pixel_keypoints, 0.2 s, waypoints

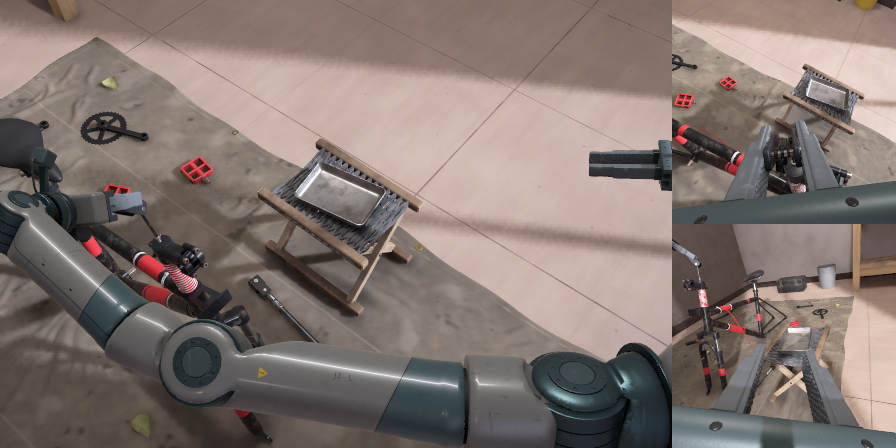R 526 -122 1335, -94 -4 34, 31 -53 79, 45. L -362 -41 1130, 28 -15 95, 95 -8 -30, 28. Camera 1596, 1 -58 -81

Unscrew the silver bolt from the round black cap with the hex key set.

R821410500 L246477499295462504285464496
